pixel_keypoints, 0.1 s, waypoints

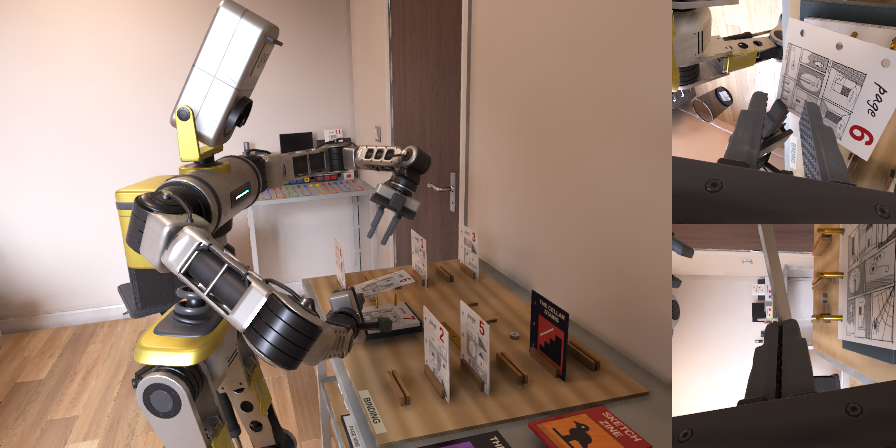R 53 174 1130, 26 -22 94, 29 95 14, 1. L 102 32 1201, -44 90 2, 90 44 6, 26. Base. Camera 604, -5 -96 -27

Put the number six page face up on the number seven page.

R512642500523611502524619501 L555453515544525515527515515 B500500500
